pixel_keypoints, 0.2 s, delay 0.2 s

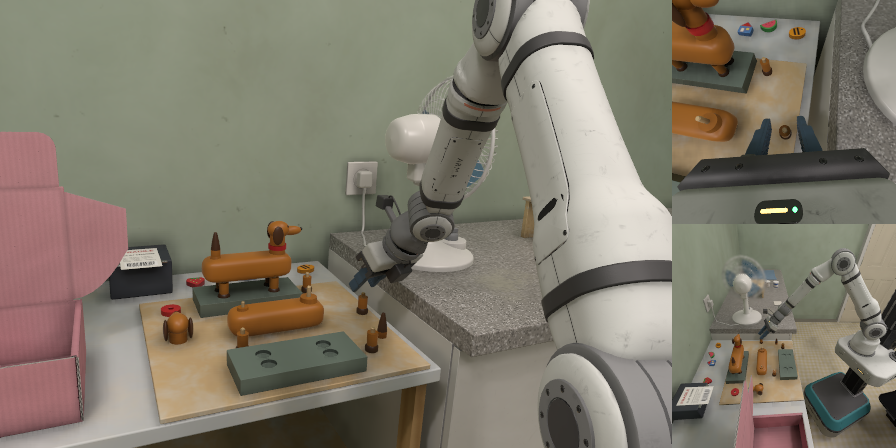R 55 112 1005, -44 57 69, 79 -13 61, 36. Camera 445, 5 -96 -26

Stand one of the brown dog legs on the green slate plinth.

R558552506
